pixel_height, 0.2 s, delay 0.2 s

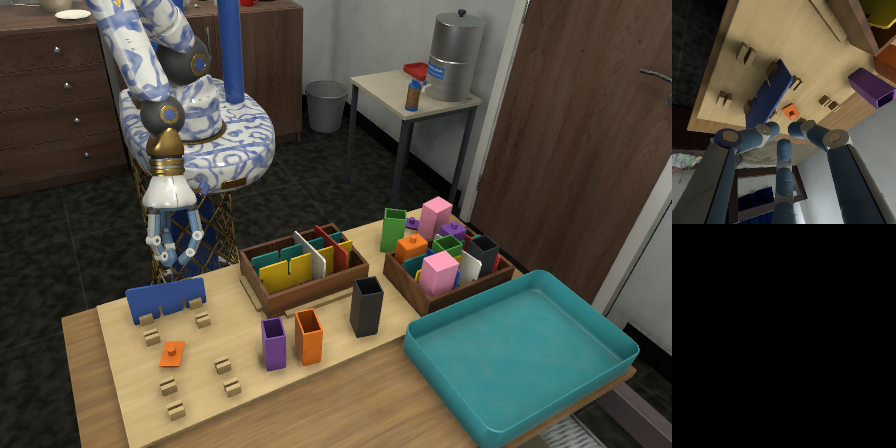R -260 614 680, 7 88 -47, 54 -43 -72, 13, tips 0 -15 146, 12 7 146, -12 7 146. Base. Camera 758, 3 61 79, 100 -6 0

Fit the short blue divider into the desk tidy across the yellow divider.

R163259142499511498499t500501500i500500500m500500500 B500500500
